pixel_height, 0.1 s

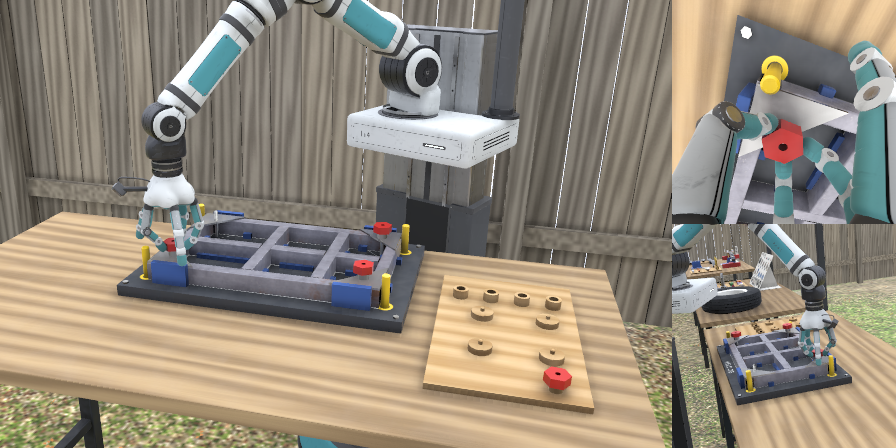R -326 528 1267, 0 100 0, 75 0 66, 33, tips 0 -23 145, 89 -29 145, 14 19 145, -16 21 146, -89 -29 145. Base. Camera 597, 1 35 94, 100 -2 0

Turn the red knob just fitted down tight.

R172241072499497501485t500513493i500500500m491491493r510489493l500500500
